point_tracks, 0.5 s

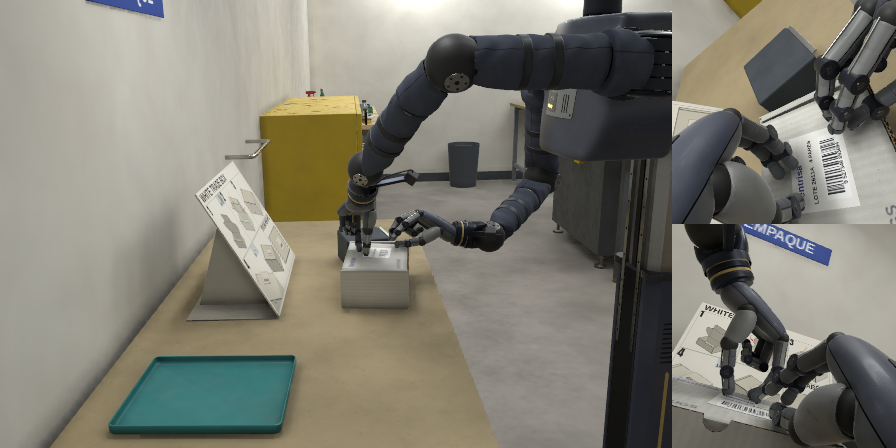R 143 41 1453, -85 52 -12, -52 -85 -1, 3, tips 15 43 123, 26 62 128, 7 62 127, -10 43 56, -21 41 51. L 64 53 1423, 3 97 24, 15 23 -96, 19, tips 15 -30 124, 24 -65 125, 6 -64 125, -10 -40 66, -21 -39 59. Base. Camera 508, -3 -97 -25
0: (440.7, 213.8, 1.467)
1: (400.1, 245.2, 1.453)
2: (394.8, 236.5, 1.453)
3: (0.015, 0.043, 0.123)
4: (0.026, 0.062, 0.128)
5: (0.007, 0.062, 0.127)
6: (-0.010, 0.043, 0.056)
7: (-0.021, 0.041, 0.051)
10: (362.5, 194.0, 1.395)
11: (365.3, 248.7, 1.404)
12: (361.9, 244.0, 1.442)
13: (0.015, -0.030, 0.124)
14: (0.024, -0.065, 0.125)
15: (0.006, -0.064, 0.125)
16: (-0.010, -0.040, 0.066)
17: (-0.021, -0.039, 0.059)
base: (0.000, 0.000, 0.000)

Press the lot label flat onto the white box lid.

0: (439.3, 213.8, 1.467)
1: (399.7, 246.8, 1.453)
2: (392.5, 235.0, 1.453)
3: (0.014, 0.039, 0.124)
4: (0.024, 0.068, 0.128)
5: (0.005, 0.064, 0.125)
10: (362.2, 198.0, 1.397)
11: (365.4, 252.9, 1.403)
12: (361.8, 248.1, 1.444)
13: (0.014, -0.030, 0.124)
14: (0.024, -0.068, 0.126)
15: (0.006, -0.066, 0.127)
